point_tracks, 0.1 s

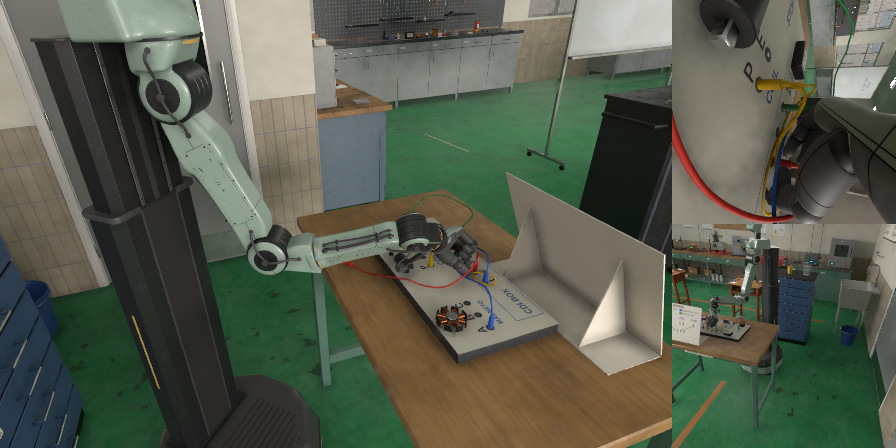R 359 116 1102, 75 63 18, 20 -48 85, 7, tips 23 38 128, 24 75 130, 8 53 89, -13 48 80. Base. Camera 700, -5 -88 -48
0: (438.8, 238.3, 1.081)
1: (471.3, 269.7, 1.091)
2: (470.5, 264.0, 1.114)
3: (0.023, 0.038, 0.128)
4: (0.024, 0.075, 0.130)
5: (0.008, 0.053, 0.089)
6: (-0.013, 0.048, 0.080)
base: (0.000, 0.000, 0.000)

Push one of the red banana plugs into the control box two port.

0: (444.7, 234.1, 1.078)
1: (476.4, 266.2, 1.089)
2: (475.5, 260.5, 1.112)
3: (0.022, 0.038, 0.128)
4: (0.024, 0.075, 0.131)
5: (0.007, 0.053, 0.090)
6: (-0.013, 0.048, 0.079)
